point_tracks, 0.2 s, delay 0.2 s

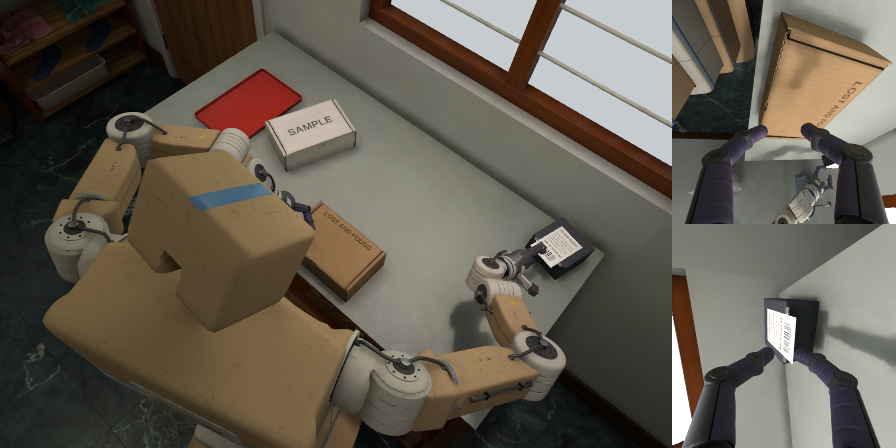R 502 81 1273, 74 -14 65, -42 66 62, 22, tips 0 -19 146, 0 19 147. L -74 32 1246, 49 57 66, 41 -82 40, 38, tips 0 28 146, 0 -27 146. Base. Camera 1227, 2 -52 -85
0: (510.4, 264.5, 1.195)
1: (540.7, 250.0, 1.261)
2: (529.6, 260.4, 1.286)
3: (0.000, -0.019, 0.146)
4: (0.000, 0.019, 0.147)
10: (277.4, 207.1, 1.166)
11: (309.8, 226.1, 1.258)
12: (299.7, 245.7, 1.234)
13: (0.000, 0.028, 0.146)
14: (0.000, -0.027, 0.146)
base: (0.000, 0.000, 0.000)

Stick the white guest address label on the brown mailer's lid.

0: (515.0, 264.3, 1.224)
1: (544.1, 249.9, 1.290)
2: (533.1, 260.1, 1.316)
3: (0.000, -0.020, 0.146)
4: (0.000, 0.020, 0.147)
10: (277.5, 206.9, 1.166)
11: (309.9, 226.0, 1.258)
12: (299.7, 245.6, 1.234)
